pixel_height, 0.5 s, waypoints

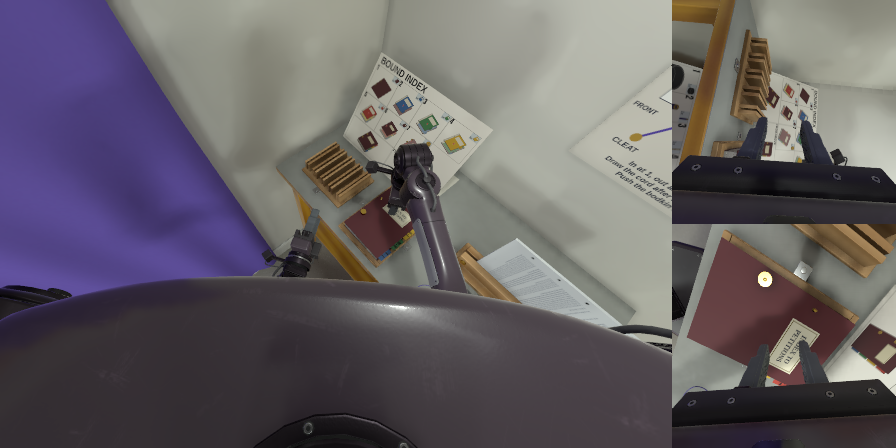R 171 664 370, 0 100 0, 26 0 97, 36. L -58 651 321, 28 5 96, 2 -100 5, 40. Base. Camera 763, 0 91 42, 100 0 0

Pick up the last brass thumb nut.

R435207096500396500500 L314217113 B500500500
